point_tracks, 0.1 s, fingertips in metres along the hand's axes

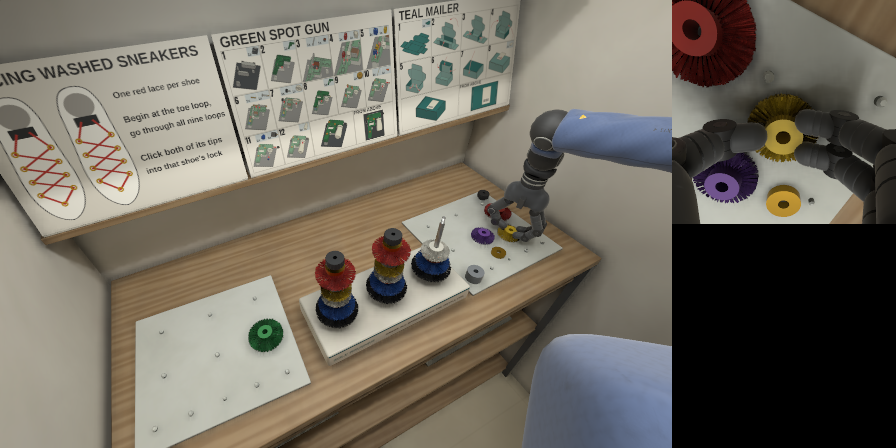R 531 22 1010, 3 74 67, 75 44 -51, 22, tips 0 -26 158, 15 18 160, -15 20 161. Base. Camera 1542, -2 -73 -68
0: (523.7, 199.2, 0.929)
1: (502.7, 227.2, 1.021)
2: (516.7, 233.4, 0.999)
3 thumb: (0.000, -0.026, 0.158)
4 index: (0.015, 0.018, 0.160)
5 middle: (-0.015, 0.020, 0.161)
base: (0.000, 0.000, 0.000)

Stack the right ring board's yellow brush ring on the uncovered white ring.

0: (525.7, 192.2, 0.908)
1: (506.5, 222.4, 0.996)
2: (515.8, 226.4, 0.982)
3 thumb: (0.000, -0.020, 0.156)
4 index: (0.015, 0.013, 0.158)
5 middle: (-0.015, 0.014, 0.158)
